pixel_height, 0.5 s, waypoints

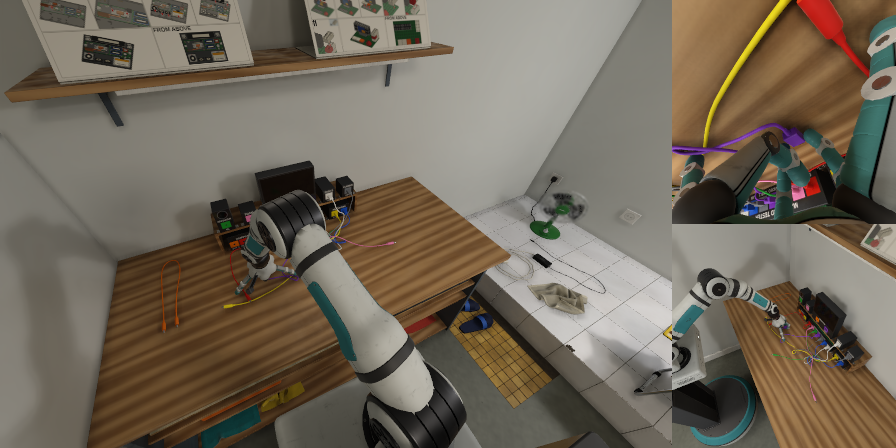R -280 857 623, -11 95 30, -36 -32 88, 49, tips 0 28 100, 112 -36 129, 21 28 146, -20 28 147, -111 -36 130. Base. Camera 866, 0 68 73, 100 0 0

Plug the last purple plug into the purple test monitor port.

R265275006500500502478t500500500i499500501m494492501r506492501l499498499 B500500500
